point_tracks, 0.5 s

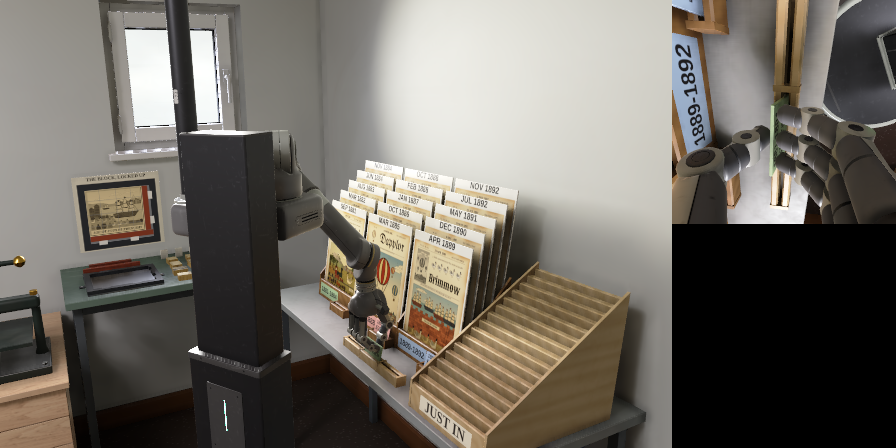R 107 356 1755, 11 96 27, -89 21 -41, 5, tips 0 -26 177, 30 2 172, 0 1 172, -30 1 172. Base. Camera 820, -3 -97 -23
0: (367.2, 305.2, 1.723)
1: (374.3, 340.8, 1.760)
2: (367.2, 343.3, 1.750)
3: (0.000, -0.026, 0.177)
4: (0.030, 0.002, 0.172)
5: (0.000, 0.001, 0.172)
6: (-0.030, 0.001, 0.172)
base: (0.000, 0.000, 0.000)

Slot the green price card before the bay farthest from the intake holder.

0: (367.1, 305.1, 1.723)
1: (373.6, 341.0, 1.759)
2: (367.9, 343.0, 1.751)
3: (0.000, 0.004, 0.164)
4: (0.030, -0.015, 0.161)
5: (0.000, -0.015, 0.161)
6: (-0.030, -0.015, 0.161)
